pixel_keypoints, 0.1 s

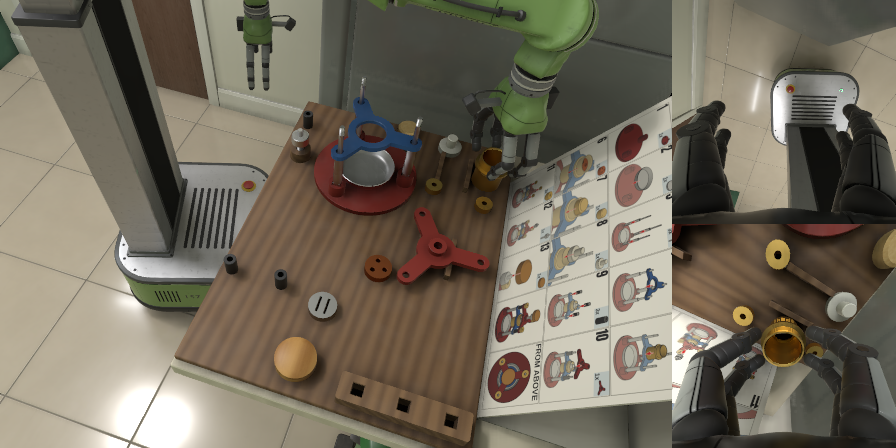R 262 -109 828, -6 58 81, -22 -80 56, 48, tips 18 -32 146, 18 32 146, -18 31 146, -18 -32 146. L -194 -408 1299, -6 58 81, 2 81 -58, 126, tips 18 74 147, 18 -74 147, -18 -74 147, -18 74 147. Base. Camera 1526, 6 -58 -81

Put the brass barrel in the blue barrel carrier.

R683315500663417506651383495t500510500i500490500m500490500r500510500 L421201500 B500500500
